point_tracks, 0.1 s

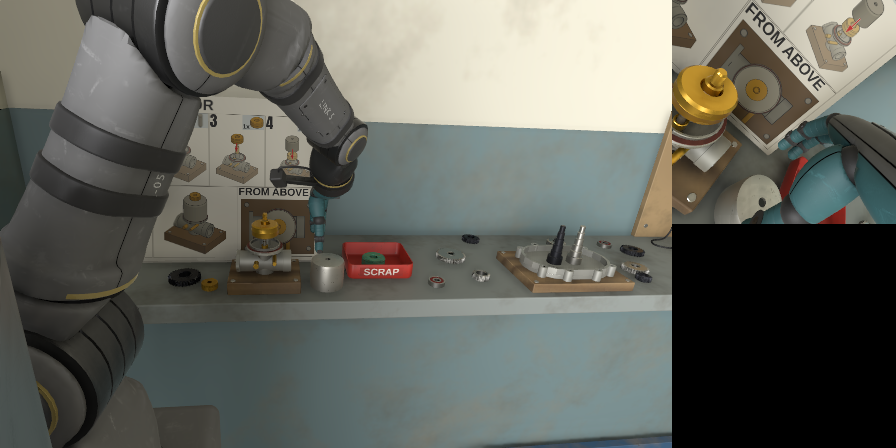R -29 20 726, -6 93 36, -6 -37 93, 70, tips 13 -2 105, 21 80 105, 5 81 106. Base. Camera 376, 6 -93 -36
0: (321.1, 164.7, 0.683)
1: (318.4, 245.9, 0.685)
2: (316.9, 224.8, 0.768)
3: (0.013, -0.002, 0.105)
4: (0.021, 0.080, 0.105)
5: (0.005, 0.081, 0.106)
base: (0.000, 0.000, 0.000)

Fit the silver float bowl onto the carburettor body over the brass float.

0: (333.2, 172.5, 0.687)
1: (331.5, 253.2, 0.689)
2: (326.9, 231.4, 0.772)
4: (0.020, 0.080, 0.105)
